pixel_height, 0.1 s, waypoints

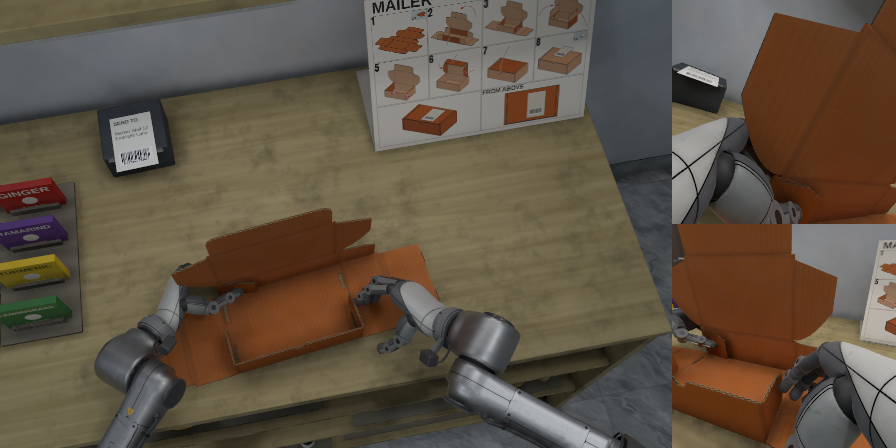R 58 1249 373, -56 82 -12, -33 -9 94, 69, tips 12 8 134, 24 93 135, 7 93 135, -11 94 131. L -183 1254 449, 85 45 28, 24 14 -96, 2, tips 16 -34 133, 24 -52 135, 3 -51 135, -11 -51 129. Base. Camera 1298, 0 91 41, 100 0 0

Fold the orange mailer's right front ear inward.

R369323048500501500500t500500500i500501500m500500501r500500500 L235284033499500501498t503472489i496519492m502510495r500500500 B500500500
